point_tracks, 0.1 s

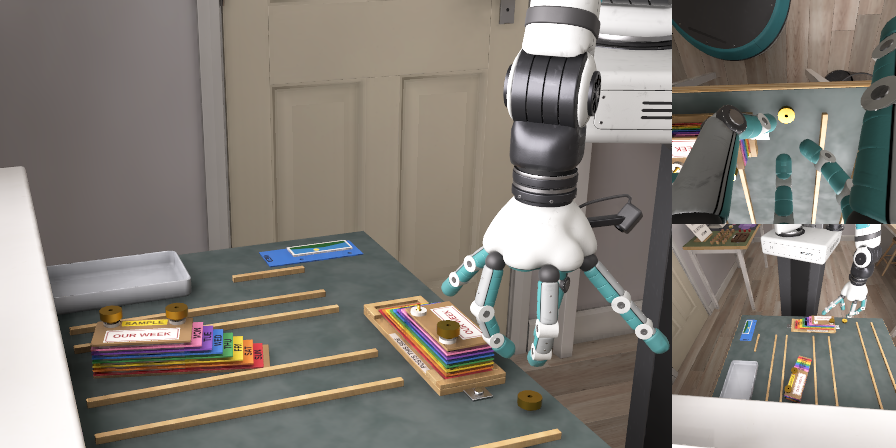R 194 115 939, 0 94 34, -58 28 -76, 36, tips 0 -26 146, 113 -37 129, 15 21 147, -16 21 146, -113 -36 129. Base. Camera 1264, 0 -94 -34
0: (540.0, 225.1, 0.898)
1: (542.4, 328.3, 0.961)
2: (518.5, 349.2, 0.918)
3: (0.000, -0.026, 0.146)
4: (0.113, -0.037, 0.129)
5: (0.015, 0.021, 0.147)
6: (-0.016, 0.021, 0.146)
7: (-0.113, -0.036, 0.129)
base: (0.000, 0.000, 0.000)

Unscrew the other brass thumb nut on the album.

0: (528.6, 216.5, 0.902)
1: (542.0, 323.5, 0.956)
2: (497.4, 336.1, 0.930)
3: (0.000, -0.027, 0.146)
5: (0.014, 0.020, 0.146)
6: (-0.017, 0.021, 0.146)
7: (-0.112, -0.037, 0.129)
